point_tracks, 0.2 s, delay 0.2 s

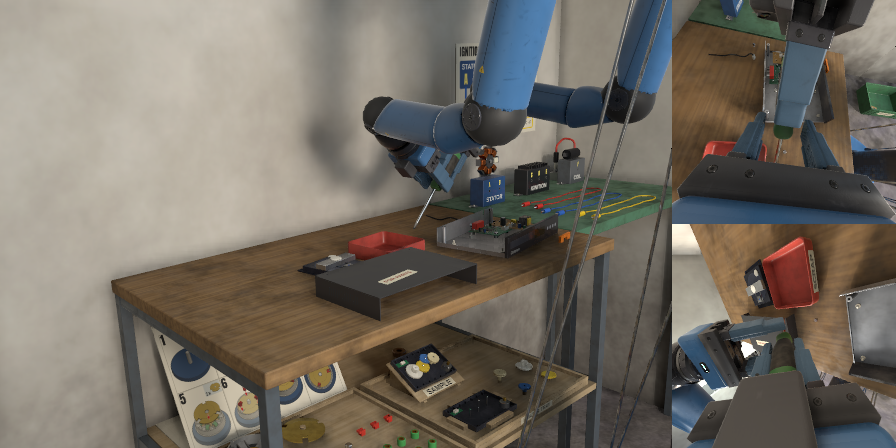R 237 -114 1432, -48 85 -22, 62 50 61, 30. L 219 -90 1423, 58 56 60, 63 16 -76, 50. Base. Camera 427, -4 -97 -24
0: (466.3, 126.8, 1.459)
1: (436.9, 165.2, 1.417)
2: (448.5, 177.6, 1.448)
10: (407.2, 147.4, 1.351)
11: (447.5, 183.5, 1.396)
12: (423.5, 180.0, 1.449)
base: (0.000, 0.000, 0.000)

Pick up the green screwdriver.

0: (466.4, 126.7, 1.459)
1: (440.4, 168.8, 1.426)
2: (445.2, 173.9, 1.438)
10: (396.8, 134.8, 1.326)
11: (438.1, 172.0, 1.371)
12: (414.0, 168.8, 1.424)
